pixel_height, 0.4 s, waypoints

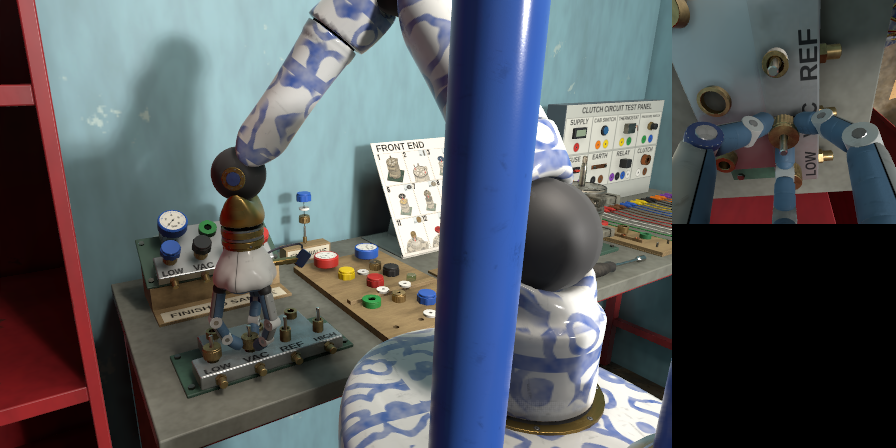R -135 373 651, 0 100 0, -11 0 -99, 20, tips 0 -18 146, 16 9 146, -15 9 146. Base. Camera 407, 0 29 96, 100 1 0

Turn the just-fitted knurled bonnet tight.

R249337035500604499486t500520490i476486484m524485484 B500500500
